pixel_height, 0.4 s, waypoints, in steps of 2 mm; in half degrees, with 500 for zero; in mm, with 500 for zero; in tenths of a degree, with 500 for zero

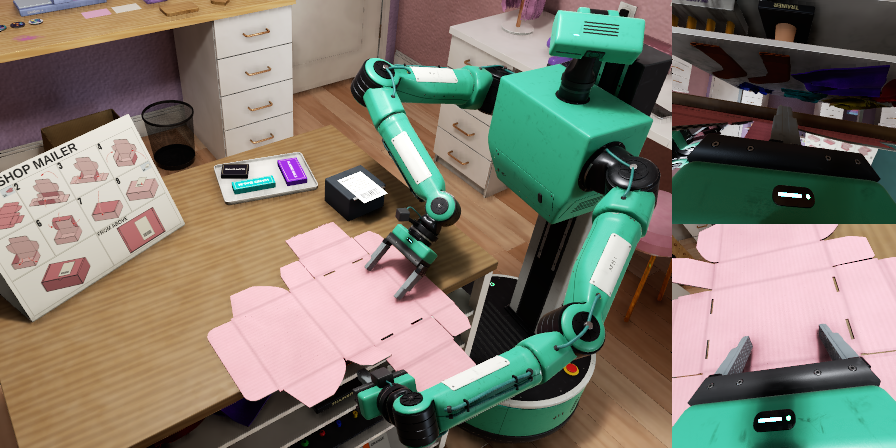R 144 986 983, -60 68 -41, -57 0 82, 100. L 90 1020 741, -37 50 78, -90 1 -43, 0. Base. Camera 1864, 2 64 77, 100 -3 0

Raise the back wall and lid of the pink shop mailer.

R383283432502500497500 L348357435514495508500 B500500500
